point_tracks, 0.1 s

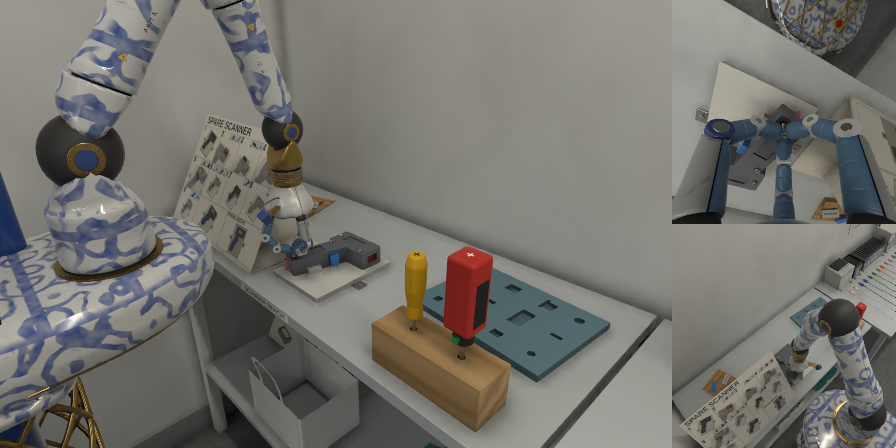R -85 57 946, 4 91 42, -60 -32 74, 5, tips 0 -10 131, 10 5 132, -8 4 132. Base. Camera 1303, -5 -91 -42
0: (287.8, 196.0, 0.895)
1: (296.0, 253.4, 0.937)
2: (289.6, 249.0, 0.955)
3: (0.000, -0.010, 0.131)
4: (0.010, 0.005, 0.132)
5: (-0.008, 0.004, 0.132)
base: (0.000, 0.000, 0.000)

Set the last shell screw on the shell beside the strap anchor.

0: (288.1, 197.5, 0.899)
1: (295.7, 254.2, 0.942)
2: (290.5, 250.6, 0.957)
3: (0.000, -0.007, 0.129)
4: (0.006, 0.003, 0.129)
5: (-0.005, 0.002, 0.130)
